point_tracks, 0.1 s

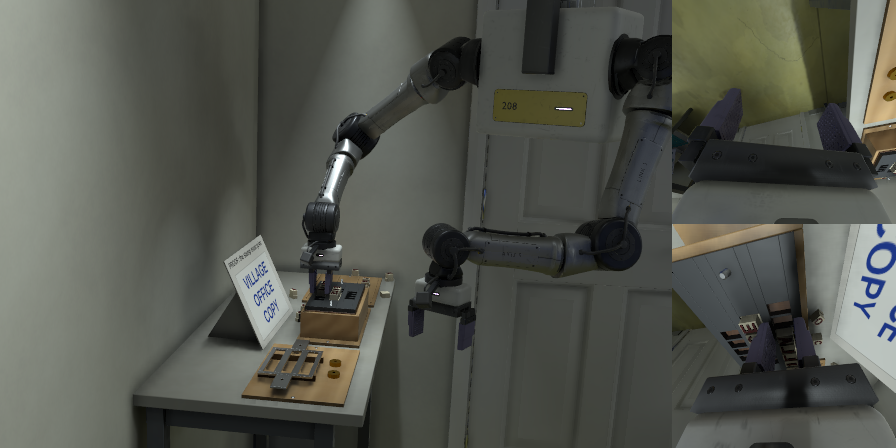R -38 154 1851, -3 98 19, -99 -6 13, 26. L 196 209 1420, -3 98 19, -79 -15 60, 94. Base. Camera 612, 3 -98 -19
0: (321.0, 238.1, 1.828)
1: (328.9, 286.5, 1.848)
2: (310.4, 285.2, 1.854)
10: (443.0, 272.3, 1.397)
11: (413.4, 327.0, 1.454)
12: (466.0, 341.2, 1.386)
base: (0.000, 0.000, 0.000)

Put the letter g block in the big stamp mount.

0: (321.8, 231.2, 1.828)
1: (331.6, 279.8, 1.847)
2: (309.1, 278.2, 1.855)
10: (442.9, 272.3, 1.397)
11: (413.3, 327.0, 1.454)
12: (465.9, 341.2, 1.386)
